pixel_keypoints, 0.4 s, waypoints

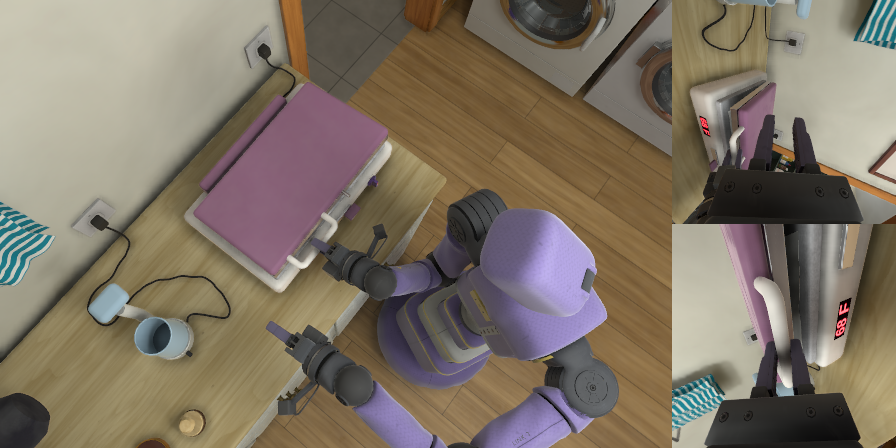R -36 48 1082, -68 -37 63, 41 52 75, 14. L -107 193 912, -76 -40 51, -33 -44 -83, 20. Camera 1214, -1 -27 -96

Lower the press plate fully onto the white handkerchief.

R521570529480533533486541527 L490710500
